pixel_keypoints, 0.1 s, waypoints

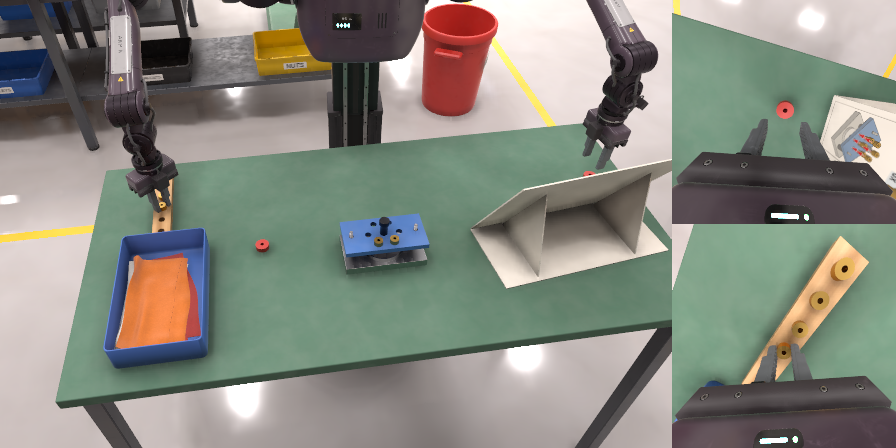R -440 -50 1423, 1 70 71, 67 -54 52, 20. L 670 -171 1463, 1 70 72, 31 68 -67, 46. Base. Camera 1872, -1 -70 -72

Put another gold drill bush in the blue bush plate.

R311399484320459488326453481 L771343500 B500500500
